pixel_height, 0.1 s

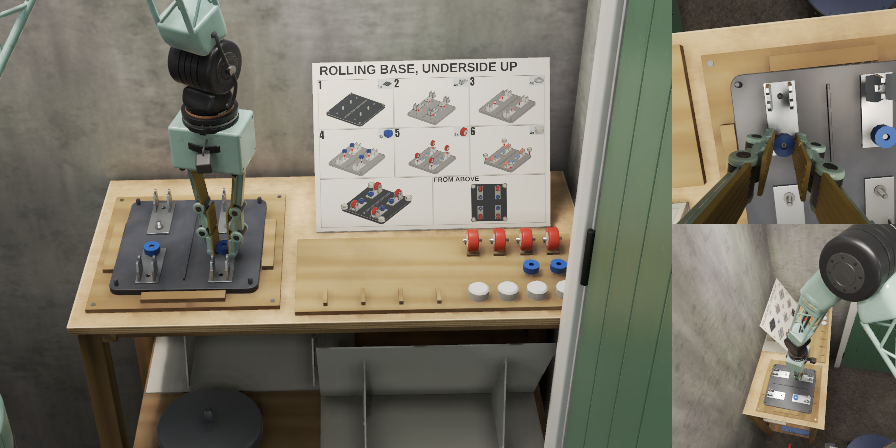R -216 1092 1491, 0 100 0, -97 0 23, 24. Base. Camera 1145, -1 58 81, 100 2 0

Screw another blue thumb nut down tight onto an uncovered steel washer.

R222240053500516500490 B500500500
